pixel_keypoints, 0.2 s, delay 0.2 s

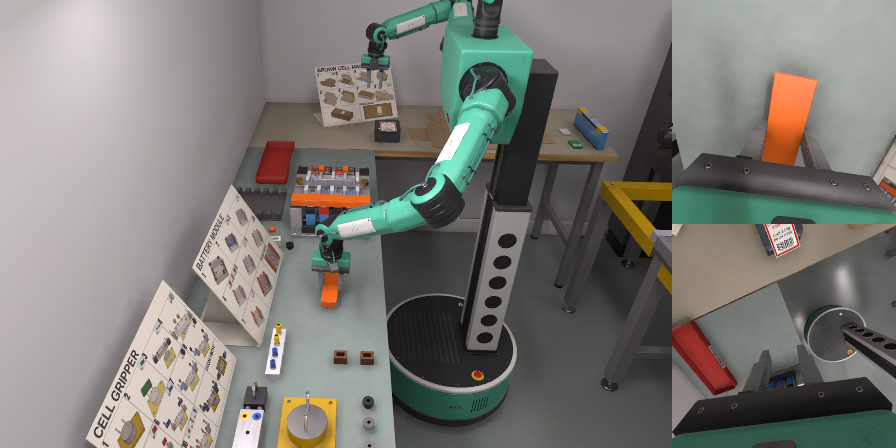R 160 -577 2171, -1 83 55, 97 14 -20, 37. L -16 191 1587, -2 83 55, -100 -6 6, 46. Base. Camera 1056, 1 -84 -55

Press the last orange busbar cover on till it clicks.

R539249500531291500544293500 L494503468484552469503554469 B500500500
